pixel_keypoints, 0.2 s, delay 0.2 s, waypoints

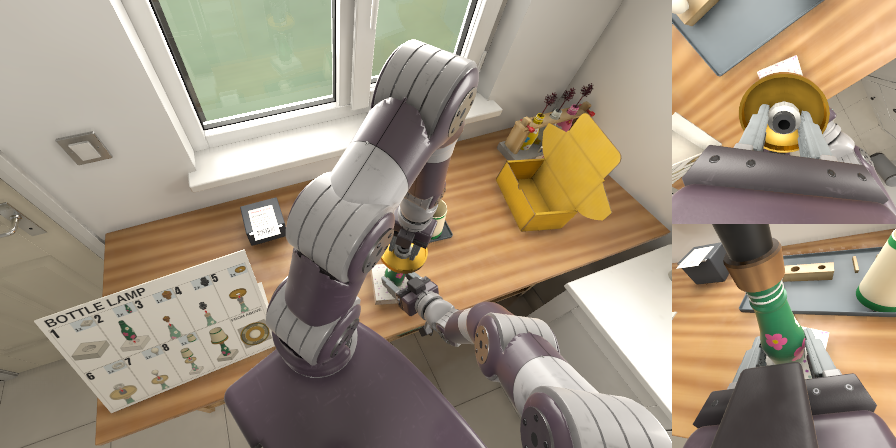R 164 146 907, -44 -37 82, 87 -41 28, 55. L 161 60 785, 0 56 83, 89 38 -26, 42. Base. Head 50 56. Camera 905, 0 -56 -83

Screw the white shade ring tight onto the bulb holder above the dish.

R586613500549586502567570498 L575493500580544498552526502 B501500500
